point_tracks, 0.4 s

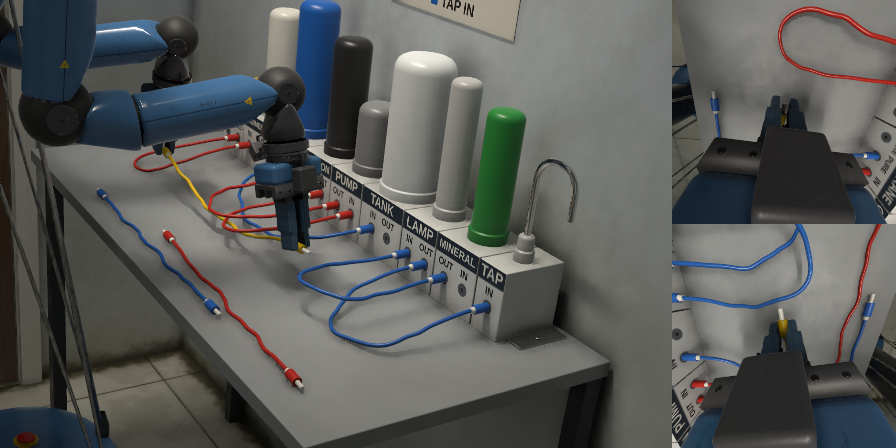R -61 25 1516, 9 97 20, -72 21 -66, 12. L -320 -146 1866, -20 79 58, 88 -11 45, 12. Base. Camera 684, 9 -92 -38
0: (286.3, 161.0, 1.491)
1: (302.5, 237.2, 1.526)
2: (286.3, 241.9, 1.505)
10: (169.5, 88.3, 1.796)
11: (171.1, 143.8, 1.873)
12: (154.2, 145.0, 1.858)
base: (0.000, 0.000, 0.000)

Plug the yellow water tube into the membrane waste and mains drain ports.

0: (266.2, 133.9, 1.493)
1: (282.7, 208.8, 1.535)
2: (276.5, 212.9, 1.517)
10: (159.2, 69.2, 1.784)
11: (165.1, 126.7, 1.858)
12: (154.2, 126.0, 1.856)
